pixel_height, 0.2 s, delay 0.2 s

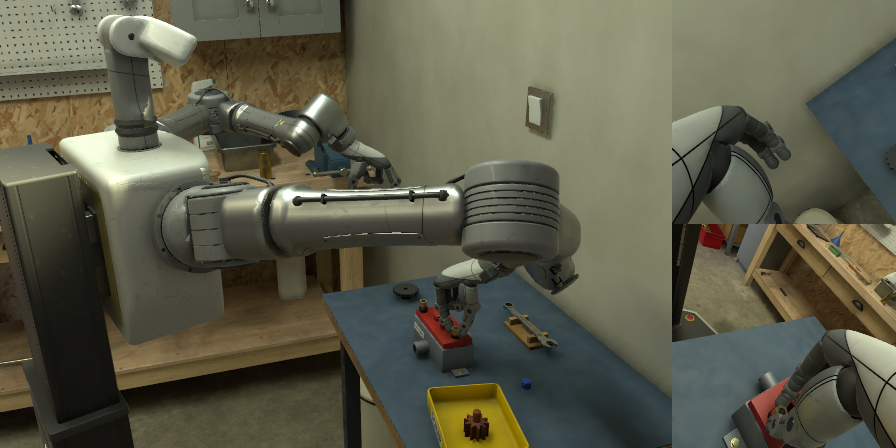R 190 608 1009, 0 100 -1, -71 1 70, 0, tips 17 39 134, 17 63 135, 7 47 71, -11 45 62. L 66 509 1414, 0 100 0, -96 0 -27, 69, tips 12 -8 134, 25 -93 136, 7 -93 135, -11 -43 71. Base. Camera 692, -1 37 93, 100 4 0

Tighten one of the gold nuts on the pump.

R455326084501447500503t500498500i500502500m500500502r500499502 L372199182500500500501t500500500i500500500m500500500r500500500 B500500500
